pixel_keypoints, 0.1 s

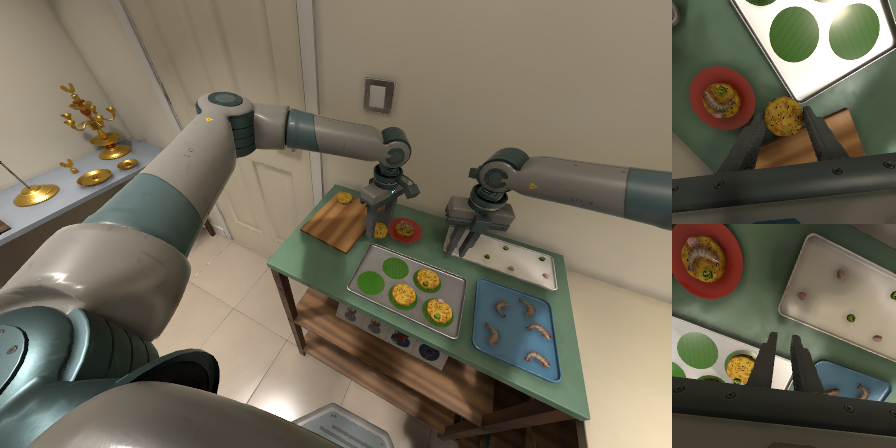R 328 72 657, 1 68 73, 97 16 -16, 20. L 126 12 716, 0 70 72, -79 45 -43, 56. Base. Camera 578, 0 -70 -71

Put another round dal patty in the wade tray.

R645479537619521538634528529 L555473453546533450551507468 B500500500
